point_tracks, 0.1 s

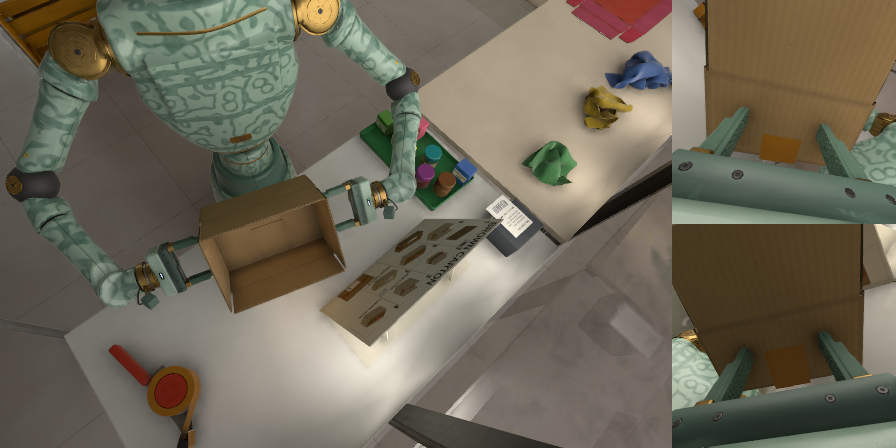R -294 71 846, 92 -34 18, 23 88 42, 79. L -25 -25 901, -92 34 -18, -24 -88 -42, 81. Base. Camera 1765, 5 -39 -92
0: (156.1, 272.3, 0.824)
1: (200.2, 235.4, 0.825)
2: (216.4, 271.1, 0.867)
10: (368.9, 196.7, 0.923)
11: (319.7, 194.1, 0.880)
12: (330.2, 230.5, 0.922)
base: (0.000, 0.000, 0.000)

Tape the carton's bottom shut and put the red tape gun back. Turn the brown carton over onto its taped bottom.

0: (157.5, 271.6, 0.825)
1: (202.5, 233.1, 0.846)
2: (217.1, 272.9, 0.848)
10: (367.7, 196.8, 0.923)
11: (316.7, 193.6, 0.900)
12: (331.0, 232.0, 0.901)
